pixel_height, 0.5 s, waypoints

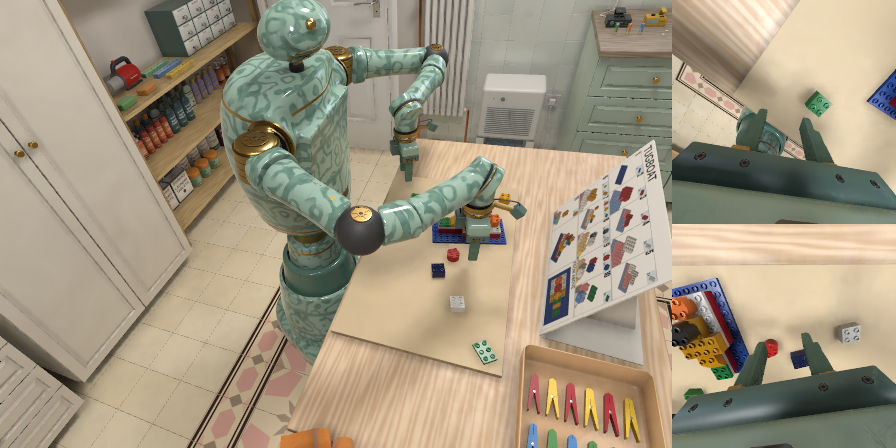R 237 739 667, 1 100 0, -14 0 -99, 48. L 122 748 1004, 0 100 -1, 13 -1 -99, 46. Base. Camera 834, -9 68 73, 99 13 0

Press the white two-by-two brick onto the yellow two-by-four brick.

R458291063499498500500 L405171086 B500500500
